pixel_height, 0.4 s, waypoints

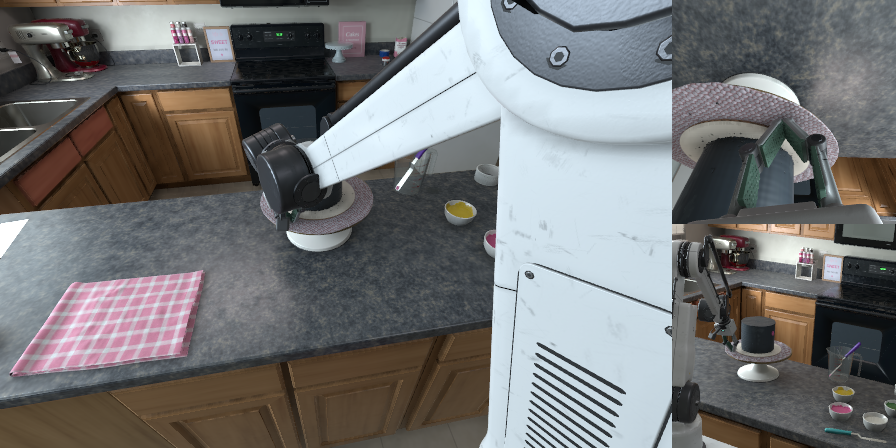R -110 472 581, 2 92 39, -96 12 -25, 0. Base. Camera 614, 0 65 76, 100 0 0

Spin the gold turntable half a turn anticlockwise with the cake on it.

R328220138496492512501 B500500500
